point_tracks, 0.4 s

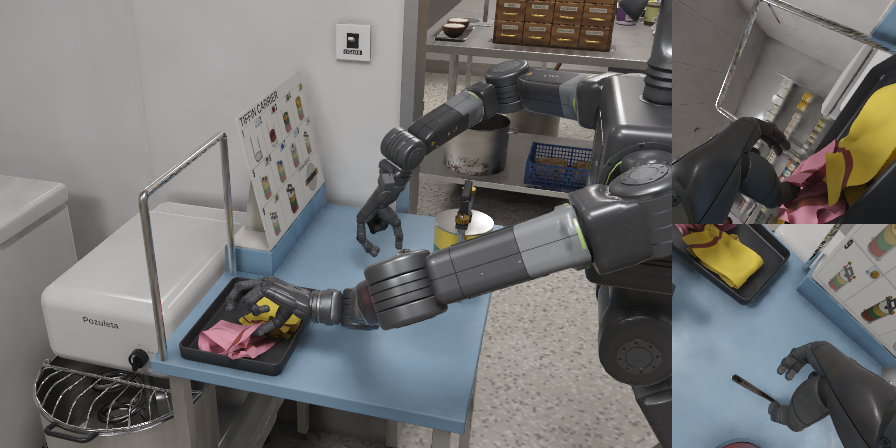R 107 48 1543, 36 88 32, -89 21 41, 39, tips 14 20 124, 24 74 125, 6 74 125, -10 41 66, -22 39 59. L -169 174 1324, -81 57 17, 57 82 -3, 43, tips 15 -18 124, 23 -76 125, 6 -76 125, -10 -41 66, -21 -39 60. Base. Camera 1642, 0 -89 -45
0: (366.0, 195.7, 1.504)
1: (398.0, 242.8, 1.531)
2: (372.6, 248.3, 1.555)
3: (0.014, 0.020, 0.124)
4: (0.024, 0.074, 0.125)
5: (0.006, 0.074, 0.125)
6: (-0.010, 0.041, 0.066)
7: (-0.022, 0.039, 0.059)
10: (294.7, 281.4, 1.303)
11: (252.4, 331.8, 1.323)
12: (232.9, 303.4, 1.325)
13: (0.015, -0.018, 0.124)
14: (0.023, -0.076, 0.125)
15: (0.006, -0.076, 0.125)
16: (-0.010, -0.041, 0.066)
17: (-0.021, -0.039, 0.060)
base: (0.000, 0.000, 0.000)

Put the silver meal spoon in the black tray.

0: (365.9, 195.7, 1.504)
1: (397.9, 242.8, 1.531)
2: (372.6, 248.3, 1.555)
3: (0.015, 0.020, 0.124)
5: (0.006, 0.073, 0.125)
6: (-0.010, 0.041, 0.065)
7: (-0.021, 0.040, 0.058)
10: (306.5, 283.2, 1.288)
11: (265.6, 336.5, 1.307)
12: (243.5, 305.3, 1.310)
13: (0.015, -0.015, 0.124)
14: (0.023, -0.078, 0.125)
15: (0.006, -0.079, 0.125)
16: (-0.010, -0.041, 0.065)
